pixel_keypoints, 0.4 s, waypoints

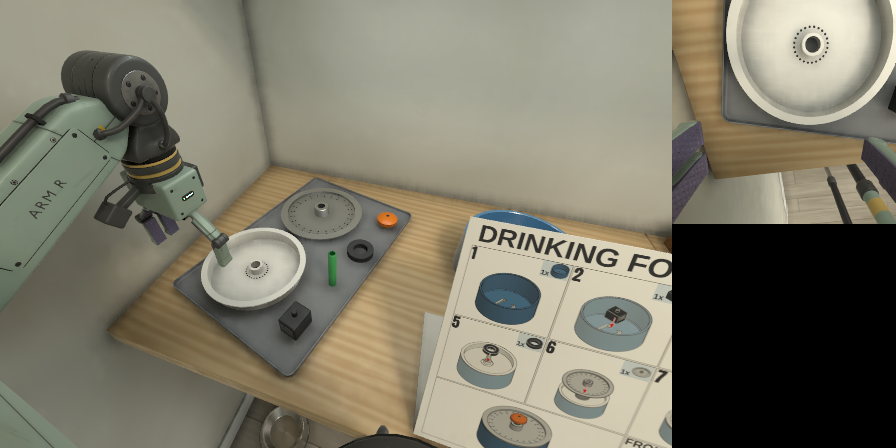R -230 41 464, 0 75 67, 89 30 -33, 120. Base. Camera 468, 0 -75 -67

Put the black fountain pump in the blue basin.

R373475464374547458417581482 B500500500
